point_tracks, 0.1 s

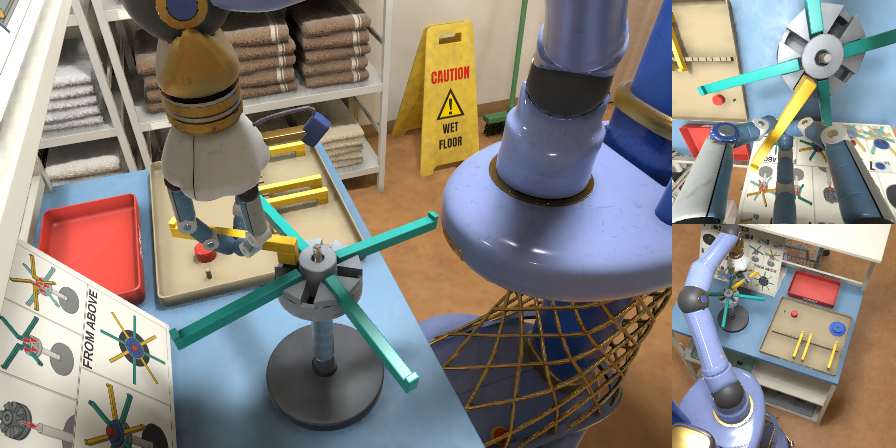R -102 15 521, 1 69 73, -23 71 -67, 7, tips 0 -18 146, 8 5 144, -5 5 146. Base. Camera 585, -2 -75 -66
0: (212.1, 142.5, 0.434)
1: (238.4, 228.3, 0.530)
2: (228.9, 247.7, 0.512)
3: (0.000, -0.018, 0.146)
4: (0.008, 0.005, 0.144)
5: (-0.005, 0.005, 0.146)
base: (0.000, 0.000, 0.000)

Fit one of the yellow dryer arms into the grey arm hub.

0: (217.5, 157.6, 0.444)
1: (240.6, 241.4, 0.538)
2: (233.8, 255.8, 0.524)
3: (0.000, -0.007, 0.142)
4: (0.000, -0.001, 0.139)
5: (0.000, -0.005, 0.141)
